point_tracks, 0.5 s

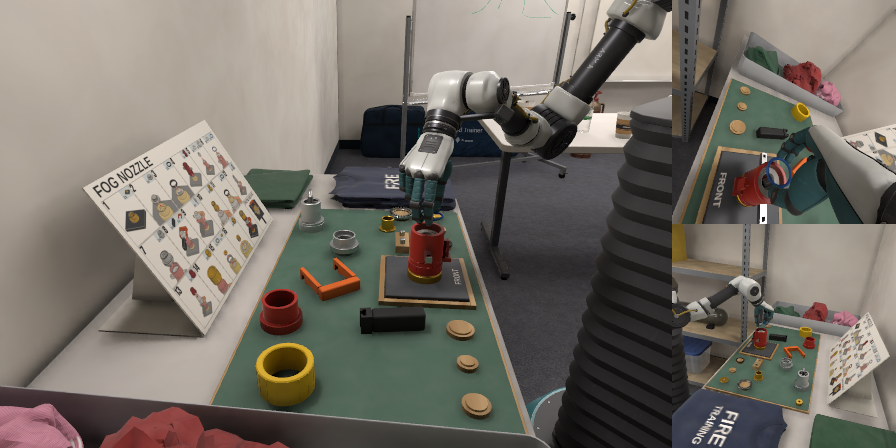R 170 -21 820, 2 91 41, -54 36 -76, 38, tips 15 20 124, 23 72 125, 7 73 125, -10 41 63, -21 40 57. Base. Camera 490, -2 -91 -42
0: (434.1, 146.1, 0.770)
1: (435.2, 206.1, 0.842)
2: (423.0, 217.0, 0.797)
3: (0.015, 0.020, 0.124)
4: (0.023, 0.072, 0.125)
5: (0.007, 0.073, 0.125)
6: (-0.010, 0.041, 0.063)
7: (-0.021, 0.040, 0.057)
base: (0.000, 0.000, 0.000)

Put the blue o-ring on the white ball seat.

0: (432.3, 151.1, 0.781)
1: (434.1, 210.4, 0.850)
2: (420.9, 220.2, 0.810)
3: (0.015, 0.022, 0.124)
4: (0.023, 0.069, 0.125)
5: (0.007, 0.072, 0.125)
6: (-0.010, 0.041, 0.064)
7: (-0.021, 0.040, 0.058)
